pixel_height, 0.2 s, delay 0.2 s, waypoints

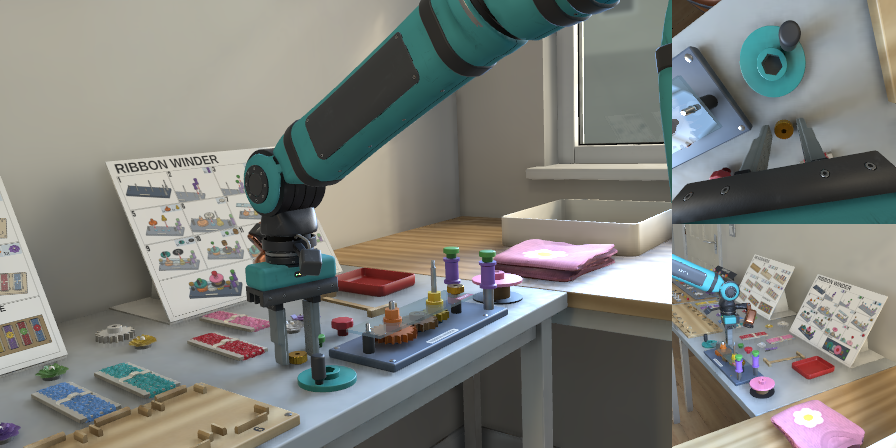R -68 294 878, 0 100 0, -83 0 -56, 35. Camera 311, -1 15 99, 100 6 0

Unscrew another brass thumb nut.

R311300078500527500500
